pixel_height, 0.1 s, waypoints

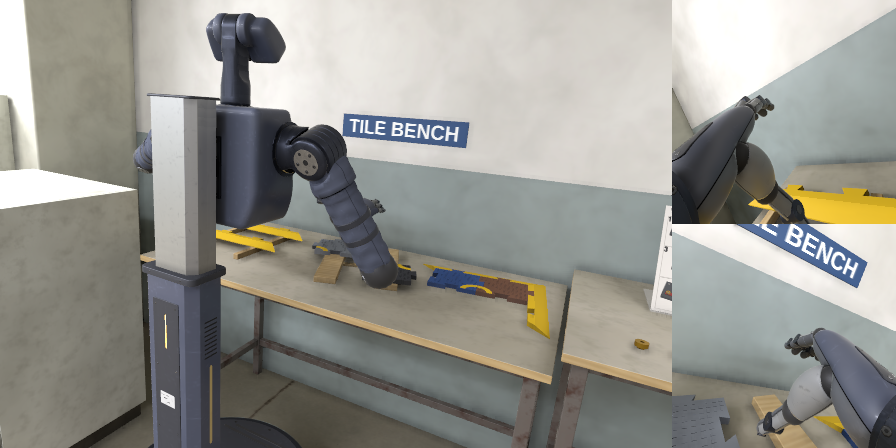R 124 371 1572, 21 67 72, 57 -68 47, 96, tips 15 -12 123, 21 106 124, 4 106 126, -13 107 122, -28 104 102. L -257 346 1755, 25 65 72, 10 72 -68, 96, tips 15 36 107, 21 -130 107, 4 -130 109, -12 -131 104, -31 -125 83. Base. Camera 530, 2 24 97, 100 -6 0

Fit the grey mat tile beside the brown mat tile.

R359222141481493505499t500500501i500500500m500500500l500500500 L263195183499500500500t500500500m500500500r500500500l500500500 B500500500
